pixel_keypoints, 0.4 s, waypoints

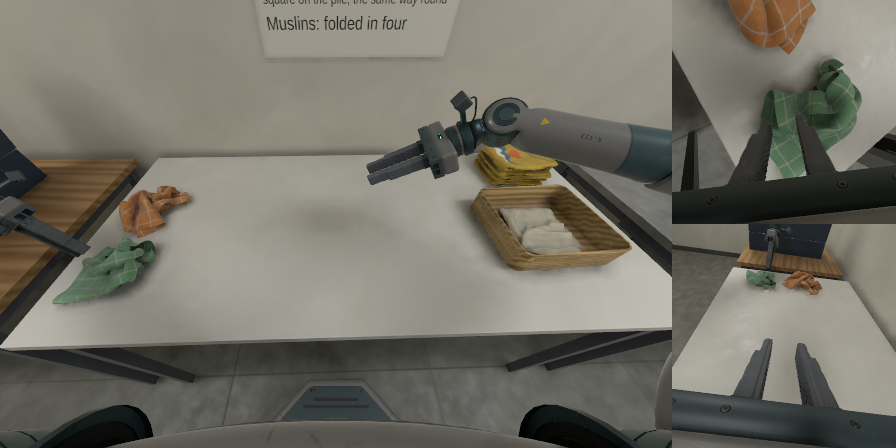R 87 -119 536, -88 28 38, 4 -75 66, 33. L -696 71 624, 50 62 61, 85 -23 -47, 34. Base. Head 0 49. Camera 576, 0 -66 -75

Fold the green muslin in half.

L202512530261548527254553526 B500500500 E500499
